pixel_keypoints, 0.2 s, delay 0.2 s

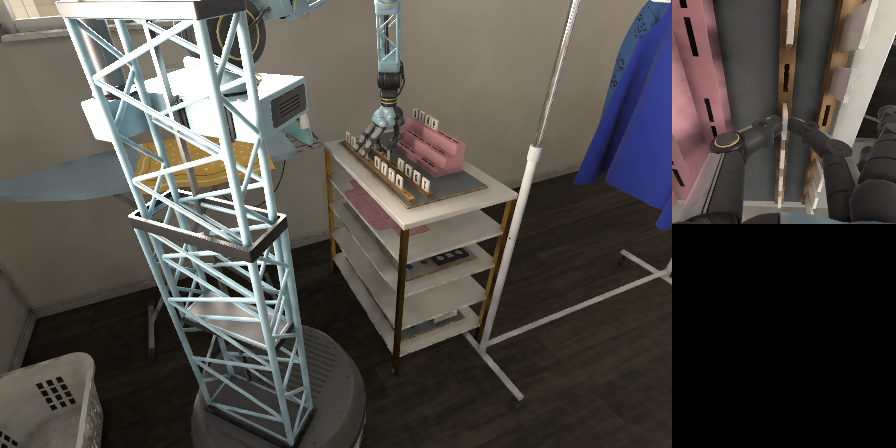R 204 -302 1549, 4 82 57, -93 24 -28, 2, tips 0 -13 176, 30 121 160, 0 12 178, -30 121 160. Base. Camera 709, -4 -82 -57

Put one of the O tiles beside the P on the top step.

R551335492551378491548379493t500506498i500488509m500490496r500488509 B500500500
